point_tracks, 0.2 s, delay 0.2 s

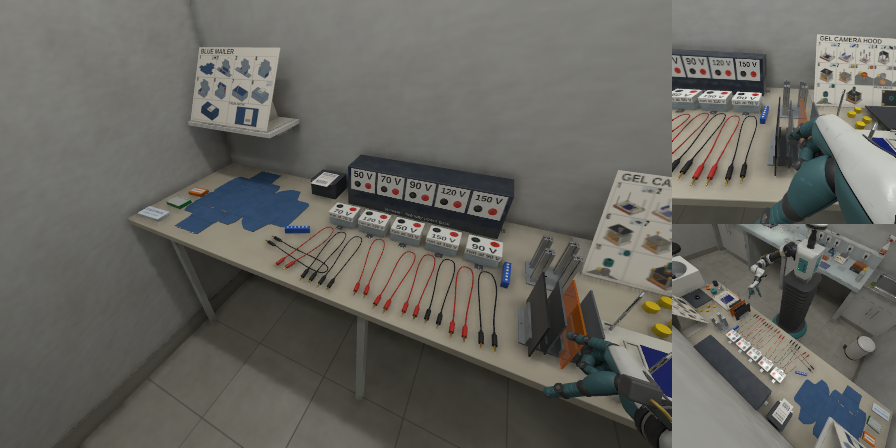R 395 242 489, -28 32 91, 66 -62 42, 72, tips 15 -12 123, 15 106 124, 6 44 75, -10 41 66, -21 39 60. Base. Head 23 33. Camera 620, -3 -81 -59
0: (652.3, 373.8, 0.380)
1: (553.4, 384.8, 0.469)
2: (570.5, 341.2, 0.508)
3: (0.015, -0.012, 0.123)
4: (0.015, 0.106, 0.124)
5: (0.006, 0.044, 0.075)
6: (-0.010, 0.041, 0.066)
7: (-0.021, 0.039, 0.060)
base: (0.000, 0.000, 0.000)
head: (0.400, 0.568)

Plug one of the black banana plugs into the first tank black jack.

0: (651.6, 373.5, 0.380)
1: (553.0, 384.5, 0.470)
2: (570.0, 341.1, 0.508)
4: (0.016, 0.106, 0.124)
5: (0.006, 0.043, 0.075)
7: (-0.021, 0.039, 0.059)
base: (0.036, 0.094, 0.040)
